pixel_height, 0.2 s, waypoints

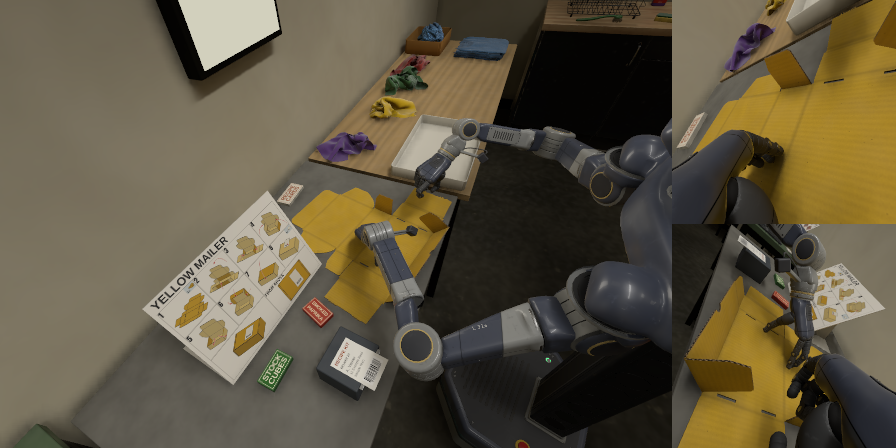R 245 726 797, -17 98 -4, -78 -16 -60, 23, tips 17 21 106, 17 74 108, 6 43 74, -10 40 66, -21 39 60. L 55 819 655, -2 100 3, 15 4 -99, 96, tips 15 13 122, 21 -106 124, 4 -106 125, -13 -107 122, -28 -104 102. Base. Camera 834, -6 72 69, 100 8 0

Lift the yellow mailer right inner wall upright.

R430192086501500499501t500500500m500500499r500500500l501500500 L373251000499499498500t512496501m498495499 B500500500
